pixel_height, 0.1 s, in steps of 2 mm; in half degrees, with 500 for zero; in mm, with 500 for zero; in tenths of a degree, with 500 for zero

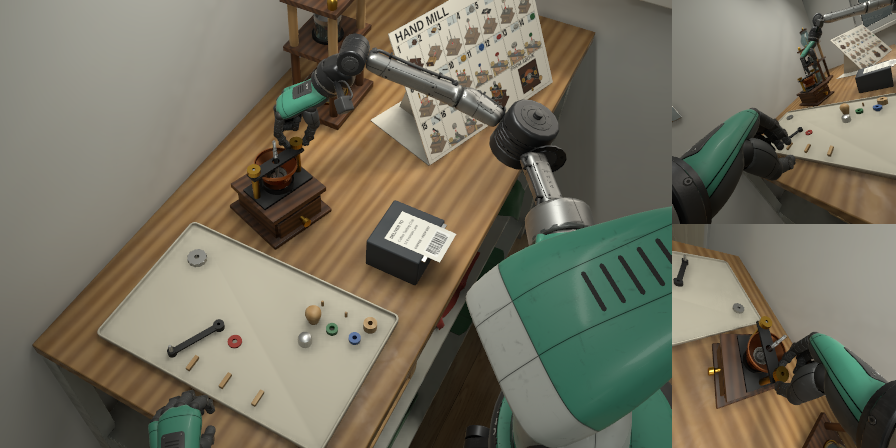R -83 988 1000, -2 100 0, -100 -2 -3, 9, tips 11 31 124, 19 65 125, 7 45 70, -10 42 62, -22 41 56. L -201 1035 453, 13 83 54, 20 51 -84, 16, tips 15 -32 124, 21 -62 125, 4 -62 125, -13 -63 122, -28 -65 109. Base. Camera 2004, -1 78 63, 100 1 0

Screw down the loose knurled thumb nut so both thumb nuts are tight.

R296140508500500500491t507507498i497495499m500500499l500500500 L206420484500500500501t500500500i500500500m500499500r500499500l500501500 B500500500
